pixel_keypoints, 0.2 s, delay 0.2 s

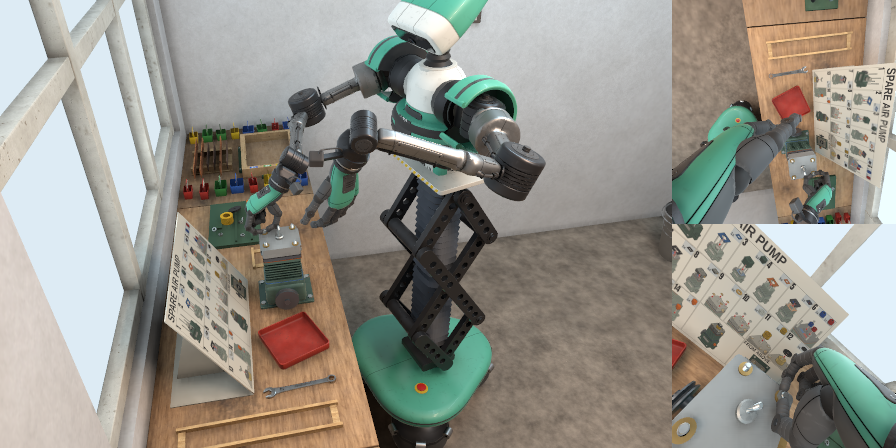R -195 24 1523, 4 83 55, -96 18 -20, 1, tips 17 34 106, 22 56 108, 6 44 65, -9 40 58, -21 41 53. L -54 -62 1178, -62 0 78, -27 -94 -22, 10, tips 69 -88 87, 29 -109 120, 5 -116 127, -18 -110 121, -41 -93 104. Base. Camera 1057, -4 -83 -56

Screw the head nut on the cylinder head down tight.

R423455499430512498426512501t502510495i499490494m500501498r499501499l500501499 L510450500472446500475462499t499501500i500500500m500500500r500500500l500500500 B500500500
